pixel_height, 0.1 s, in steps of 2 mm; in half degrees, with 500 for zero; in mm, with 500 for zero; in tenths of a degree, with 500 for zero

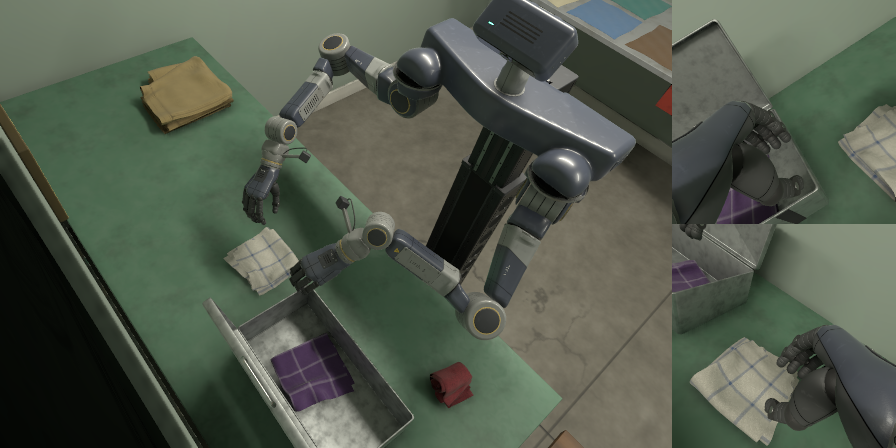R -85 1099 824, 15 95 -26, -59 -13 -80, 40, tips 15 19 124, 21 74 126, 4 74 125, -13 75 122, -28 77 110. L 30 1038 605, -21 96 17, 86 10 50, 43, tips 15 -18 125, 21 -76 125, 4 -76 126, -12 -76 122, -27 -78 109. Base. Camera 2041, 8 80 59, 100 -10 0

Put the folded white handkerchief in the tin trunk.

R268214471500500500499t500500500i500500500m500500500r500499500l500499500 L307273501501500500501t500500500i500500500m500500500r500500500l500500500 B500480500
